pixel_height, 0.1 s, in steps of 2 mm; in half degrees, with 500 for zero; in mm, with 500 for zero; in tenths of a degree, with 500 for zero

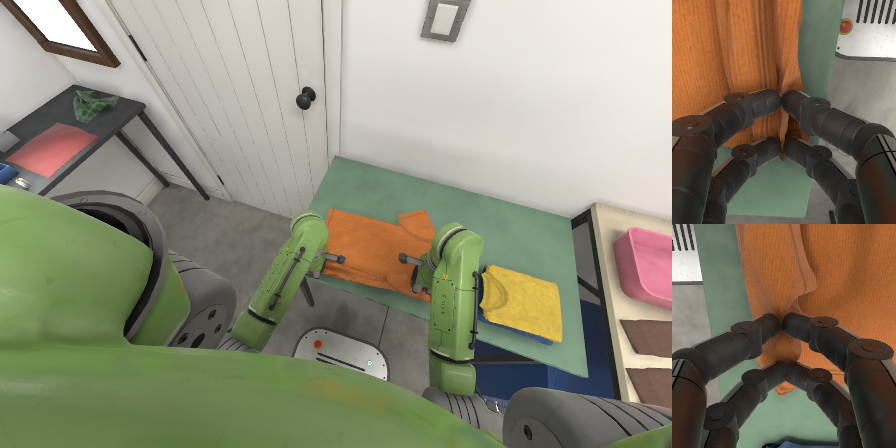R 243 709 206, 0 100 0, 30 0 95, 0, tips 19 -9 147, 18 6 148, -18 6 147, -18 -3 148. L -63 761 269, 0 100 0, -30 0 -95, 0, tips 18 5 147, 18 -9 147, -18 -9 147, -18 7 147. Base. Camera 1564, 0 87 49, 100 0 0

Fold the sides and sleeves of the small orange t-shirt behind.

R419281427t500530481i500459469m500462471r500541468 L316265401500500500537t500524500i500479499m500478499r500524499 B500500500
